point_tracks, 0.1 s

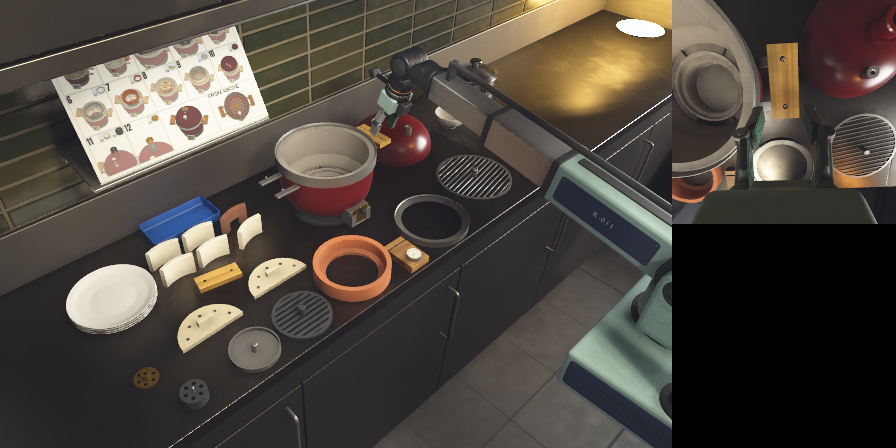R 130 -269 1582, -22 53 82, 76 -44 49, 51. Base. Camera 1028, 0 -76 -65
0: (395.0, 94.5, 1.484)
1: (372.6, 130.2, 1.565)
2: (391.0, 121.1, 1.600)
base: (0.000, 0.000, 0.000)

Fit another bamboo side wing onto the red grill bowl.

0: (386.2, 92.1, 1.456)
1: (364.7, 130.3, 1.533)
2: (381.9, 119.9, 1.571)
